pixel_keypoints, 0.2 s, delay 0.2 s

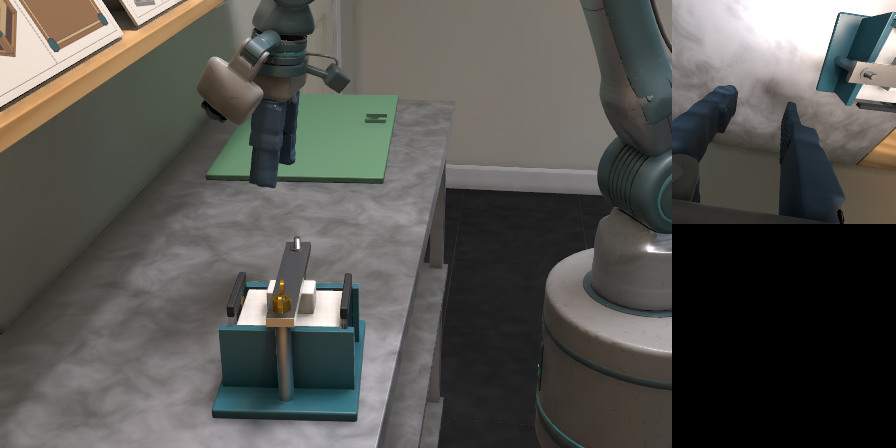R -86 -60 1138, -13 90 42, -25 38 -89, 56. Base. Camera 574, -2 -91 -41

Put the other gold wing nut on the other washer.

R445265597437379592420406597
